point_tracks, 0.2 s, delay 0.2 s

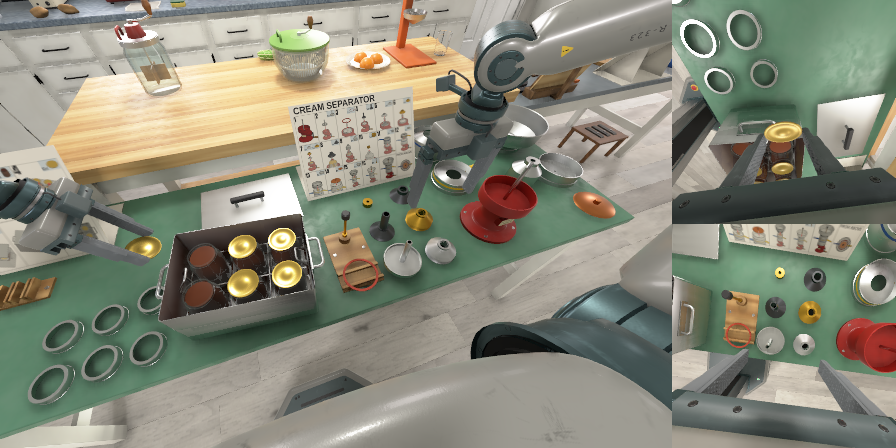R 227 -66 548, 0 61 79, 95 -25 20, 128. L -420 47 552, 40 45 80, -31 -75 58, 66. Base. Camera 653, 0 -61 -79
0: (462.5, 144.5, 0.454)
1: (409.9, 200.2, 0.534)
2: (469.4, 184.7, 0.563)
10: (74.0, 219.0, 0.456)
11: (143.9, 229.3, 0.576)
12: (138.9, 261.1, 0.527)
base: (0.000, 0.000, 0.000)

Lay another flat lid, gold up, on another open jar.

0: (462.5, 144.5, 0.453)
1: (409.8, 200.2, 0.534)
2: (469.4, 184.7, 0.563)
10: (121.5, 221.4, 0.469)
11: (188.8, 225.6, 0.579)
12: (188.2, 252.7, 0.535)
